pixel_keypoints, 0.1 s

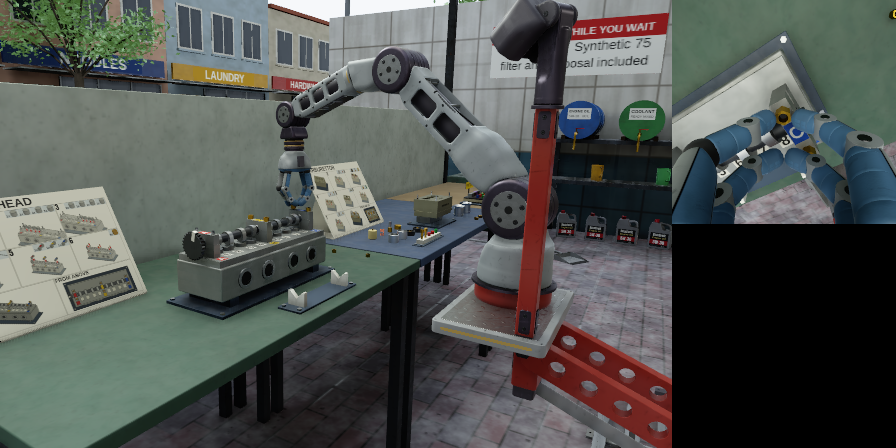R -119 -66 1480, 2 99 14, 88 -9 47, 12, tips 19 -14 147, 18 15 147, -18 8 144, -18 -8 144. Base. Camera 441, 2 -98 -20

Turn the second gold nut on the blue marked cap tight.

R459405503457466498465464511t500497500i500503500m500508501r500493501
